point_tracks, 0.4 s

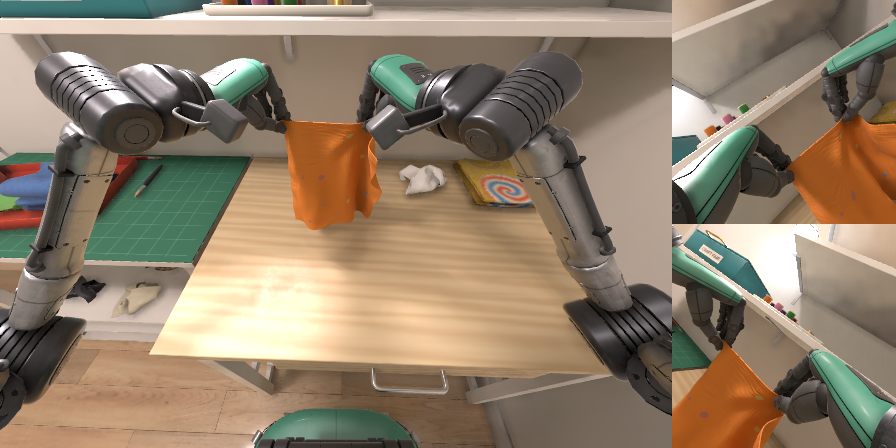R 48 -171 365, -26 8 96, -31 -95 -1, 0, tips 14 38 124, 21 48 125, 5 48 124, -12 47 122, -28 49 109. L -90 -169 371, 29 12 95, -32 95 -2, 0, tips 15 -40 124, 22 -51 126, 7 -48 125, -13 -47 122, -27 -49 109. Base. Head 0 36. Camera 457, 0 -68 -73
0: (406.2, 60.8, 0.250)
1: (366.4, 123.7, 0.365)
2: (362.6, 112.0, 0.365)
3: (0.014, 0.038, 0.124)
4: (0.021, 0.048, 0.125)
5: (0.005, 0.048, 0.124)
6: (-0.012, 0.047, 0.122)
7: (-0.028, 0.049, 0.109)
10: (226.0, 63.0, 0.257)
11: (278.7, 126.7, 0.370)
12: (282.6, 115.4, 0.371)
13: (0.015, -0.040, 0.124)
14: (0.022, -0.051, 0.126)
15: (0.007, -0.048, 0.125)
16: (-0.013, -0.047, 0.122)
17: (-0.027, -0.049, 0.109)
base: (0.000, 0.000, 0.000)
head: (0.001, 0.628)

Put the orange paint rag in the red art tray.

0: (406.1, 61.8, 0.250)
1: (367.0, 124.8, 0.366)
2: (363.3, 113.1, 0.366)
3: (0.019, 0.069, 0.110)
4: (0.019, 0.030, 0.116)
5: (0.005, 0.040, 0.121)
6: (-0.012, 0.046, 0.122)
7: (-0.027, 0.050, 0.109)
10: (225.0, 61.9, 0.254)
11: (277.2, 124.9, 0.369)
12: (281.1, 113.4, 0.369)
13: (0.019, -0.072, 0.108)
14: (0.019, -0.031, 0.117)
15: (0.005, -0.039, 0.120)
17: (-0.027, -0.050, 0.109)
